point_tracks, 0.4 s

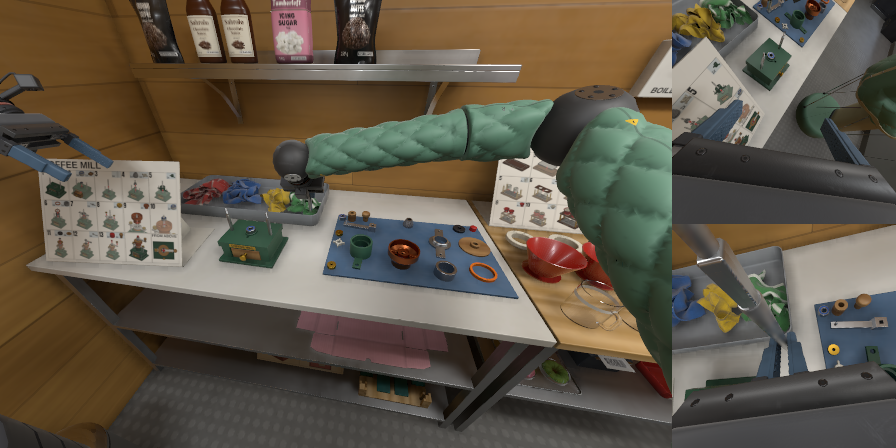R -84 -94 700, 6 22 97, 100 5 -7, 11. L -524 -119 468, 69 57 45, 21 43 -88, 110. Camera 486, 0 -82 -58
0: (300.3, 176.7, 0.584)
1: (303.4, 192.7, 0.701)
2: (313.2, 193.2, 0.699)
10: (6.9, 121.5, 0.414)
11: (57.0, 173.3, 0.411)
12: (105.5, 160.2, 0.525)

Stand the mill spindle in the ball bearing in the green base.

0: (258.5, 180.9, 0.539)
1: (271.4, 197.4, 0.656)
2: (278.1, 197.7, 0.655)
10: (6.8, 121.6, 0.414)
11: (56.9, 173.5, 0.411)
12: (105.3, 160.3, 0.525)
